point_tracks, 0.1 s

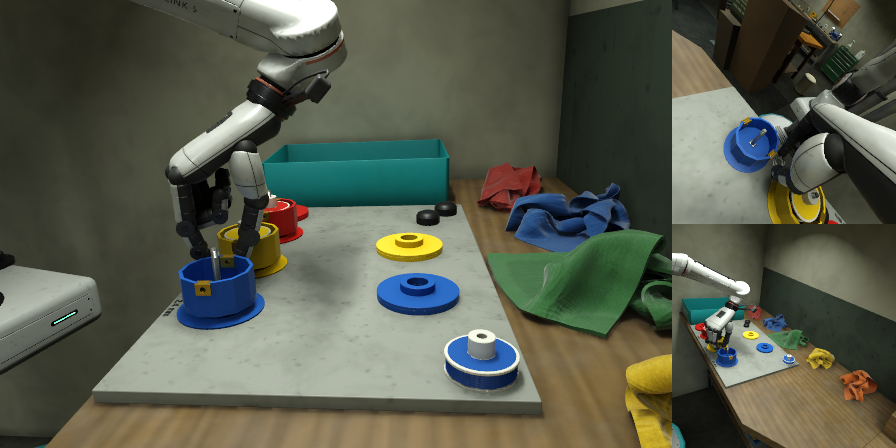R -145 38 678, 5 95 30, -97 12 -21, 7, tips 21 46 176, 22 86 178, 9 62 95, -14 58 84, -30 57 76. Base. Camera 1095, -5 -95 -30
0: (211.5, 160.6, 0.642)
1: (233.5, 251.0, 0.681)
2: (212.6, 253.8, 0.675)
3: (0.021, 0.046, 0.176)
4: (0.022, 0.086, 0.178)
5: (0.009, 0.062, 0.095)
6: (-0.014, 0.058, 0.084)
7: (-0.030, 0.057, 0.076)
base: (0.000, 0.000, 0.000)

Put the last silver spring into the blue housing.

0: (206.0, 133.0, 0.620)
1: (226.2, 228.4, 0.658)
2: (210.0, 230.3, 0.654)
3: (0.022, 0.053, 0.175)
4: (0.023, 0.079, 0.176)
5: (0.009, 0.063, 0.091)
6: (-0.014, 0.060, 0.082)
7: (-0.030, 0.058, 0.075)
